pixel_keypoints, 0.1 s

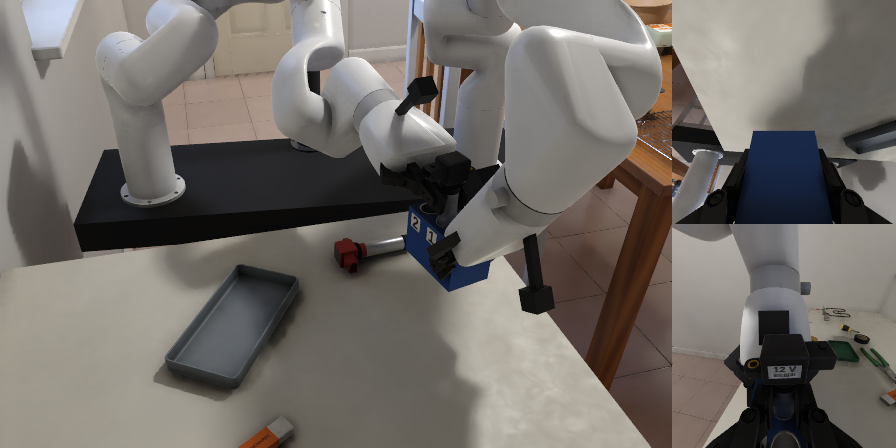R 130 -41 737, 41 65 -64, -91 23 -35, 21. L 159 38 743, -23 46 86, -90 25 -37, 60. Camera 575, -1 -82 -57

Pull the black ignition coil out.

R560326473616401463602406472 L673484509605564511650540505
